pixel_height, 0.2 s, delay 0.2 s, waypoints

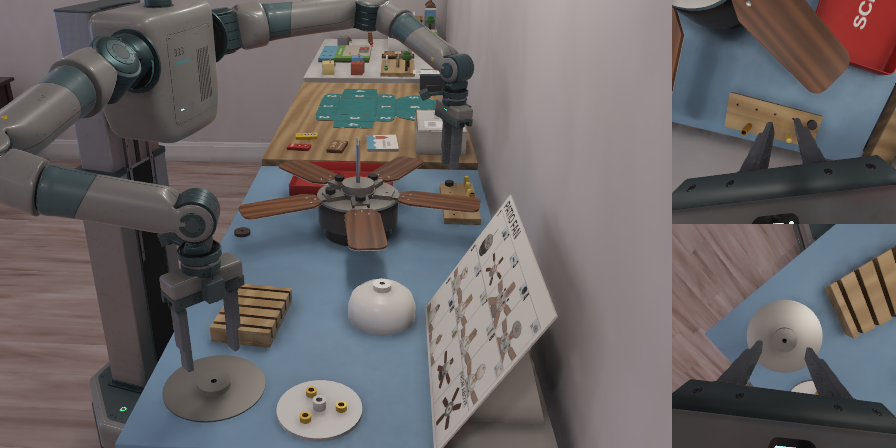R -224 694 952, 0 100 -1, 76 0 64, 79. L 308 649 1759, -1 100 0, -31 0 95, 38. Base. Camera 771, -1 43 90, 100 1 0

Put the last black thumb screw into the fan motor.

R210351078 L450159098500457499500 B500500500
